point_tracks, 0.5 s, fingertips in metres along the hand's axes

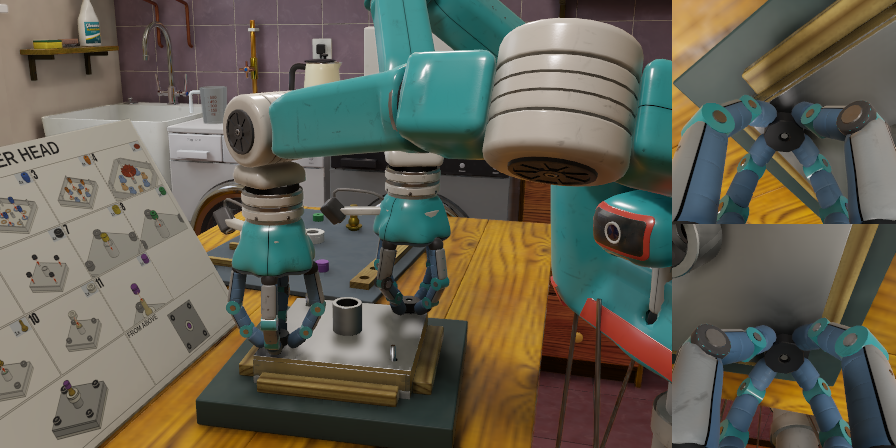R 84 88 816, 1 96 27, 73 -19 65, 19, tips 0 -17 123, 17 0 122, 0 16 122, -16 0 122. L -61 115 731, 1 96 27, 6 -27 96, 19, tips 0 16 123, 16 0 122, 0 -16 122, -16 0 122. Base. Camera 383, -1 -96 -27
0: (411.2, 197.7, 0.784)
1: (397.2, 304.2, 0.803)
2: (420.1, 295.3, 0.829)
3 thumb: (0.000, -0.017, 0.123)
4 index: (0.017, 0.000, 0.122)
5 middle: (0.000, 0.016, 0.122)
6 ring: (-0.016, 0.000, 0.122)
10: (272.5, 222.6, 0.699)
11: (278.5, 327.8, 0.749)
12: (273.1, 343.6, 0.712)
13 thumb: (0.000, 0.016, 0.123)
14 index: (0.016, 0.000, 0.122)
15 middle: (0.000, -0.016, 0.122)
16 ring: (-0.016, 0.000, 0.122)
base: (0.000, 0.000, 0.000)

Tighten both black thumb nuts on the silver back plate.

0: (412.2, 198.0, 0.783)
1: (399.5, 298.8, 0.820)
2: (420.2, 301.1, 0.813)
3 thumb: (0.000, -0.005, 0.117)
4 index: (-0.001, 0.000, 0.113)
5 middle: (0.001, -0.001, 0.113)
6 ring: (0.001, 0.000, 0.113)
10: (272.5, 223.2, 0.699)
11: (286.6, 333.9, 0.736)
12: (264.7, 338.3, 0.726)
13 thumb: (0.000, 0.004, 0.116)
14 index: (-0.002, -0.002, 0.113)
15 middle: (-0.001, 0.002, 0.113)
16 ring: (0.001, -0.002, 0.113)
